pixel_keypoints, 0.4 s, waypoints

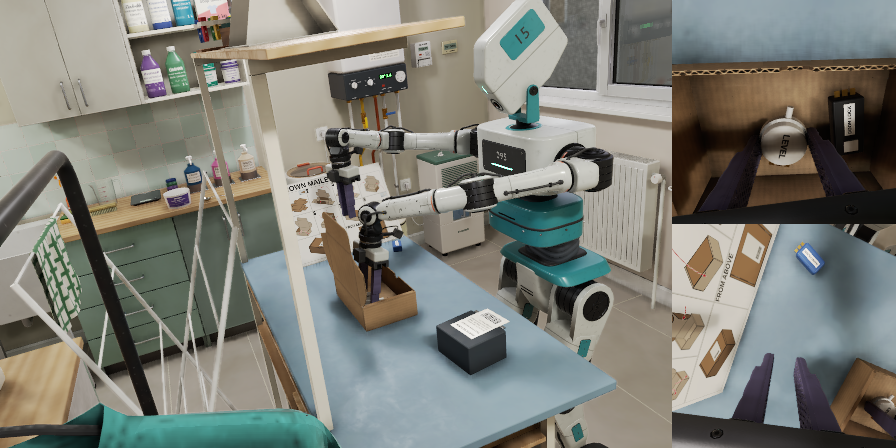R 43 -37 1724, 15 92 36, 56 22 -80, 26. L 96 219 1508, -1 96 28, 44 26 -86, 57. Base. Camera 773, -15 -92 -36

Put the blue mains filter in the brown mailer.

R506432500 L533553500539619497524602504 B500500500
